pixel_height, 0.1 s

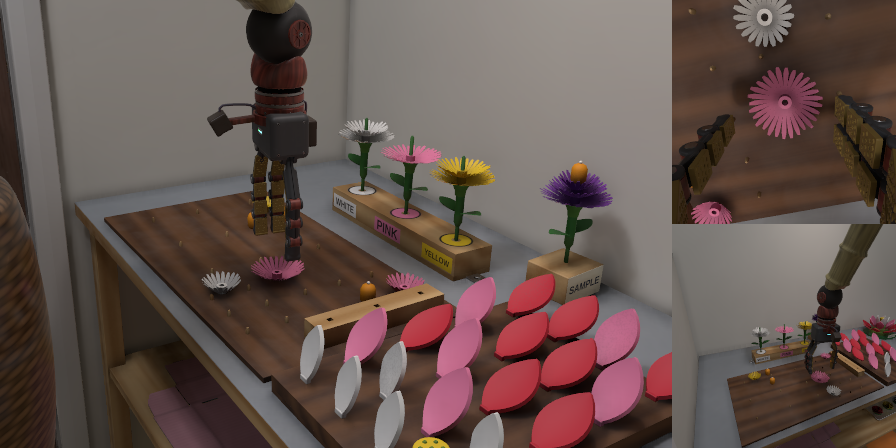R -66 416 991, 1 100 0, -38 0 93, 89. Camera 489, 1 37 93, 100 -3 0

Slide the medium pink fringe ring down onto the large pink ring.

R276237070500500501500
